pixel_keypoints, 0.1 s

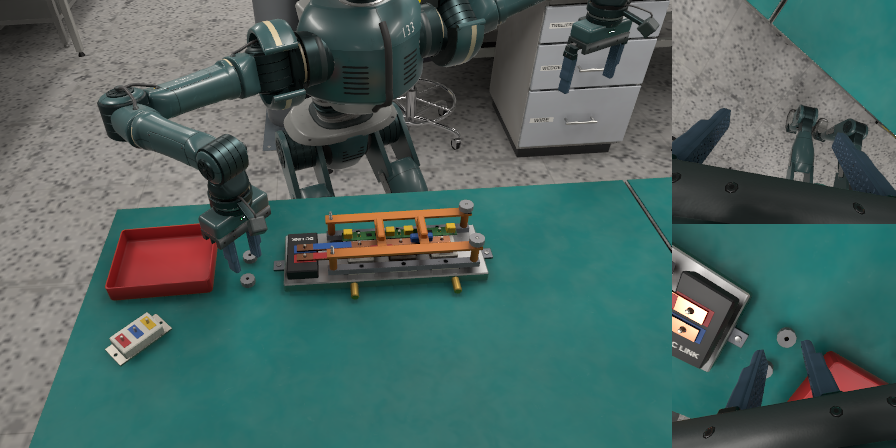R -158 58 1010, 6 74 67, -66 53 -53, 37. L 503 -291 1164, 3 74 67, -88 33 -33, 110. Base. Camera 780, -4 -74 -67

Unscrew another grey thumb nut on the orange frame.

R416443476440514476412538480 L764195500
